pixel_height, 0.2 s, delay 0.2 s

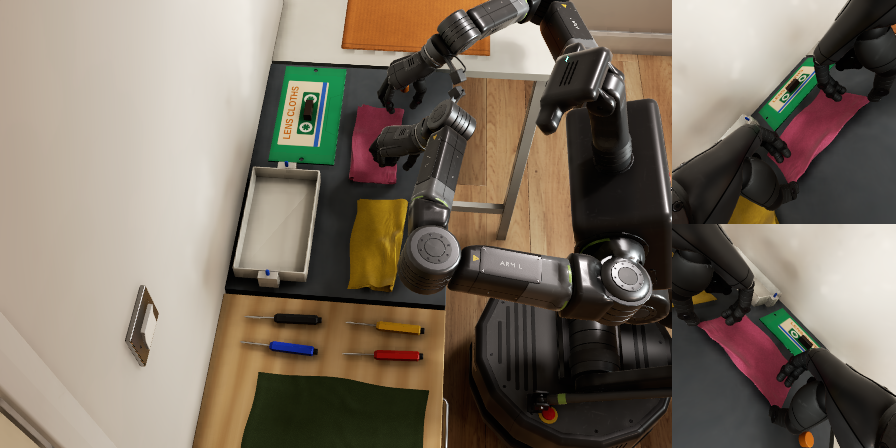R 102 1350 1204, -6 100 -1, -99 -6 -12, 34, tips 15 22 125, 24 72 126, 6 71 126, -10 41 65, -22 39 60. L 80 1350 1043, -5 100 2, 92 5 -39, 34, tips 15 -22 125, 23 -72 125, 7 -71 126, -10 -40 66, -21 -39 60. Base. Camera 1399, -3 84 55, 100 4 0

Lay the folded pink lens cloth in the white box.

R397111030500500500499t500500500i500500500m500500500r500500499l500500499 L394165030501500501499t500500500i500500501m500500500r500500500l501500499 B500500500
